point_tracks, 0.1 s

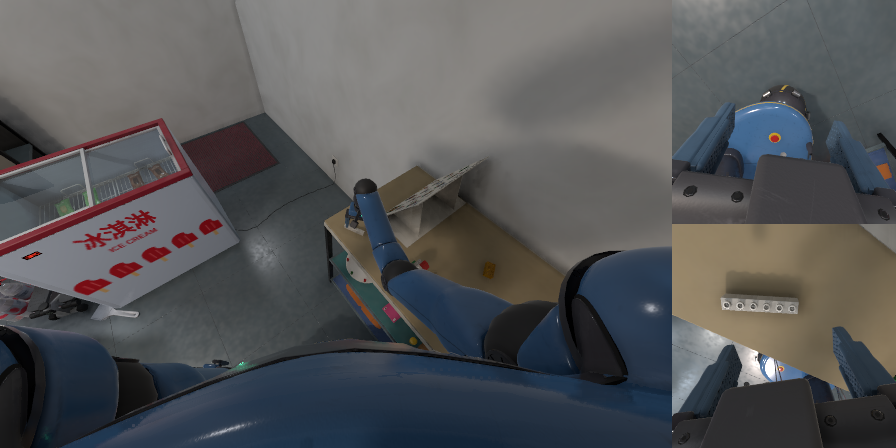R 100 8 938, 1 55 83, 97 19 -14, 94. L -460 615 889, 0 55 84, 6 -84 54, 94. Base. Camera 1732, 0 -55 -84
0: (361.6, 207.4, 0.838)
1: (345.7, 222.3, 0.946)
2: (372.4, 227.5, 0.930)
10: (204.4, 379.2, 0.788)
11: (224.0, 361.1, 0.920)
12: (214.1, 396.0, 0.858)
base: (0.000, 0.000, 0.000)

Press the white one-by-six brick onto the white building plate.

0: (358.5, 206.8, 0.866)
1: (343.9, 219.4, 0.978)
2: (368.7, 227.9, 0.954)
10: (204.4, 379.1, 0.788)
11: (224.0, 361.1, 0.920)
12: (214.1, 396.0, 0.858)
